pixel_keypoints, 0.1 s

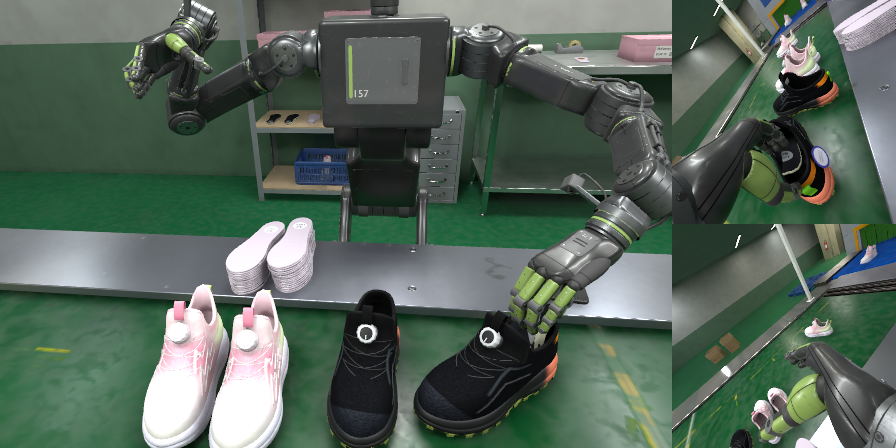R -280 -255 764, 47 71 -52, -87 29 -40, 96, tips 15 -12 123, 21 106 124, 4 106 125, -13 107 122, -28 104 102. L 298 131 658, -11 91 40, 93 -5 38, 57, tips 15 -10 124, 21 -82 125, 4 -82 125, -12 -83 122, -28 -85 109. Camera 513, -3 -89 -46

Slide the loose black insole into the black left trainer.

R318223501369267500301282500 L723522498719626498681637502t500499500i500500500m500500500r500500500
